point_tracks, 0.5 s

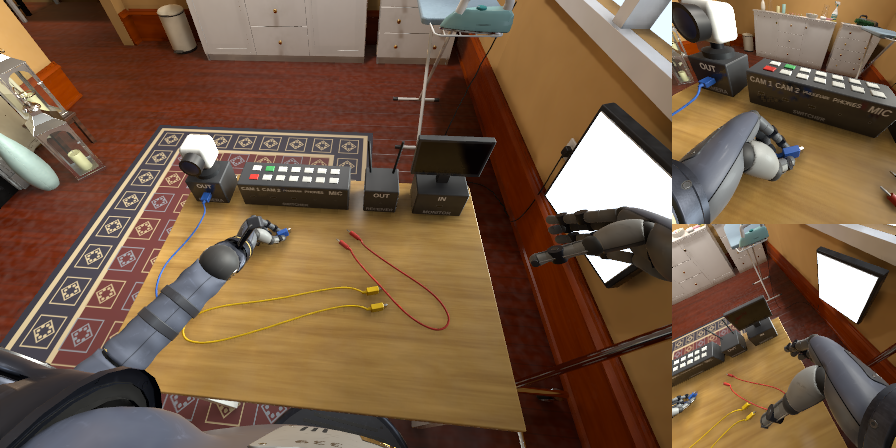R 291 21 403, -64 18 75, 65 -39 65, 96, tips 15 -12 123, 21 106 124, 4 106 125, -13 107 122, -28 104 102. L -148 27 773, 61 17 78, 48 69 -53, 1, tips 15 -35 124, 16 -58 126, 7 -43 74, -10 -40 66, -22 -39 59. Base. Head 12 53. Camera 1409, -2 -59 -80
0: (682.3, 222.8, 0.314)
1: (540.1, 258.2, 0.366)
2: (555.8, 222.0, 0.441)
3: (0.015, -0.012, 0.123)
4: (0.021, 0.106, 0.124)
5: (0.004, 0.106, 0.125)
6: (-0.013, 0.107, 0.122)
7: (-0.028, 0.104, 0.102)
10: (238.8, 225.6, 0.679)
11: (279.8, 236.2, 0.767)
12: (276.7, 230.4, 0.778)
13: (0.015, -0.035, 0.124)
14: (0.016, -0.058, 0.126)
15: (0.007, -0.043, 0.074)
16: (-0.010, -0.040, 0.066)
17: (-0.022, -0.039, 0.059)
base: (0.000, 0.000, 0.000)
head: (0.216, 0.926)

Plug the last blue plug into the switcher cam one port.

0: (682.6, 222.6, 0.313)
1: (540.2, 258.1, 0.366)
2: (556.0, 221.9, 0.441)
10: (238.8, 225.7, 0.679)
11: (279.7, 236.0, 0.767)
12: (276.7, 230.6, 0.778)
13: (0.016, -0.048, 0.121)
14: (0.018, -0.046, 0.122)
15: (0.007, -0.043, 0.067)
16: (-0.010, -0.040, 0.059)
17: (-0.020, -0.040, 0.055)
